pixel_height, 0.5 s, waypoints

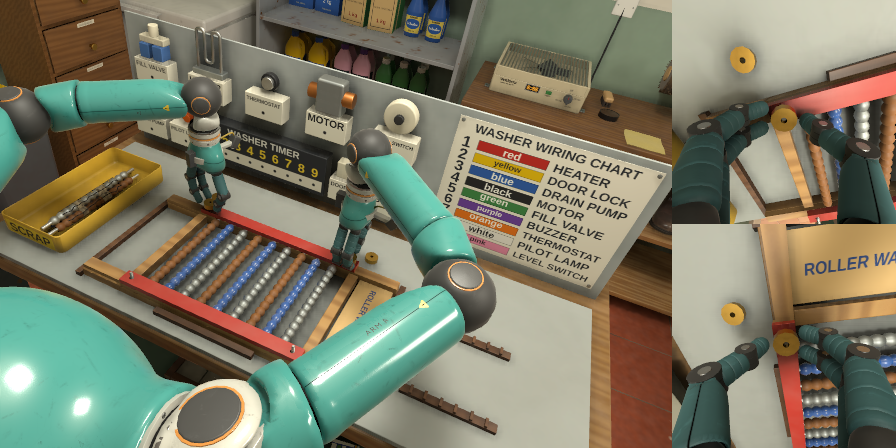R 100 640 685, 0 100 -1, -47 -1 -88, 30, tips 0 -24 145, 12 23 146, -12 23 147. L -199 639 816, 1 100 0, 73 0 -69, 31, tips 0 25 146, 12 -24 146, -12 -24 147. Base. Camera 710, 7 64 77, 99 -11 0

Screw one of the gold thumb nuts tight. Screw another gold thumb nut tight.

R350253070500368501501t500499500i500500500m500500500 L210199070499369499501t500500500i500500500m500500500 B500500500
